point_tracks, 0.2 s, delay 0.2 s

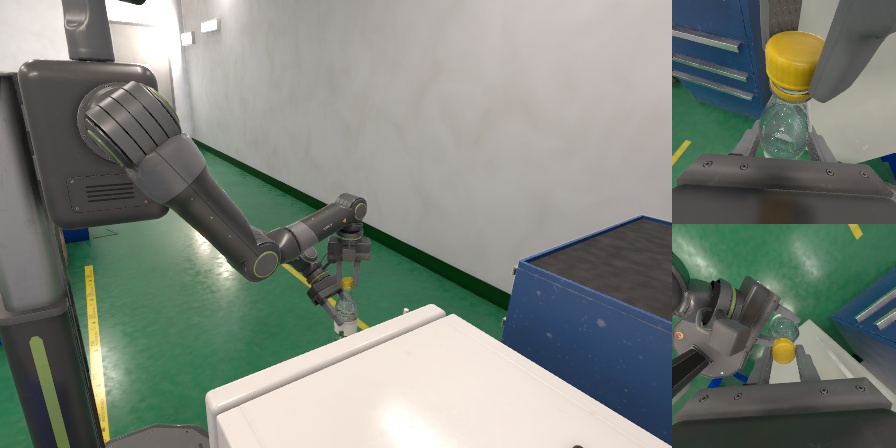R 31 154 1074, -3 94 35, 100 4 -2, 33. L 31 260 1113, 60 75 -27, -65 25 -72, 58. Camera 1342, 4 -94 -35
0: (348.3, 238.9, 1.031)
1: (336.8, 279.2, 1.074)
2: (356.1, 280.0, 1.073)
10: (321.1, 281.2, 1.146)
11: (337.2, 320.9, 1.085)
12: (354.6, 309.3, 1.141)

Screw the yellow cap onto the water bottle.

0: (347.6, 239.7, 1.033)
1: (340.3, 276.8, 1.092)
2: (350.8, 283.7, 1.058)
10: (320.9, 280.7, 1.145)
11: (337.6, 320.1, 1.086)
12: (354.1, 308.8, 1.140)
